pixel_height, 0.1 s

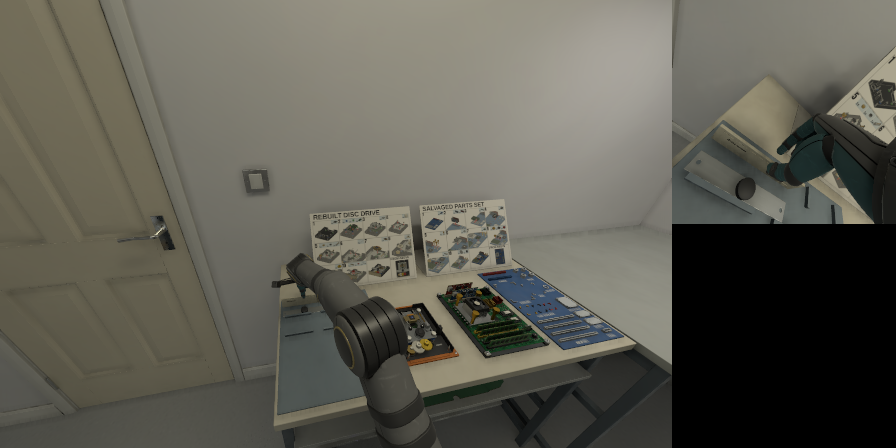R -111 568 586, 0 100 -1, -4 1 100, 8, tips 13 25 104, 13 54 105, 5 37 62. Base. Camera 629, 0 46 89, 100 0 0

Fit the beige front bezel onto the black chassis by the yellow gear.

R302295045501500500499t500500500i501499499m500500500 B500500500
